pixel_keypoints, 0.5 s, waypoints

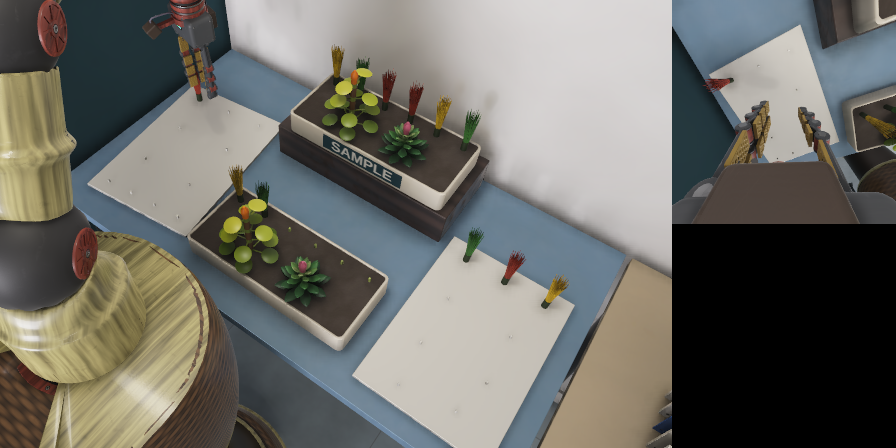R -284 -305 1258, -2 59 81, 61 65 -45, 47. Base. Camera 1053, 3 -58 -82

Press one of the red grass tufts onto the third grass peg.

R346183597348240587365259593 B500500500
